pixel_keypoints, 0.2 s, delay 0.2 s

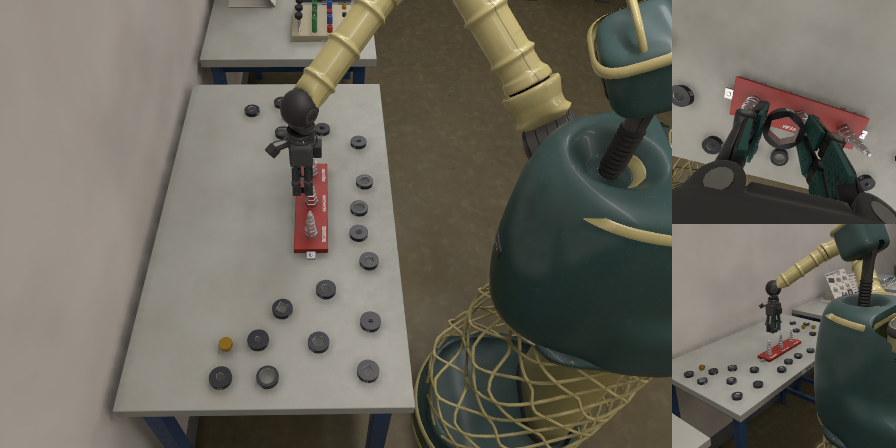R -85 -109 1387, -1 64 76, -3 -76 64, 48. Base. Camera 1153, 1 -64 -77

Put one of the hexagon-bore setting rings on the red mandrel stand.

R472369522473433524473410519 B500500500
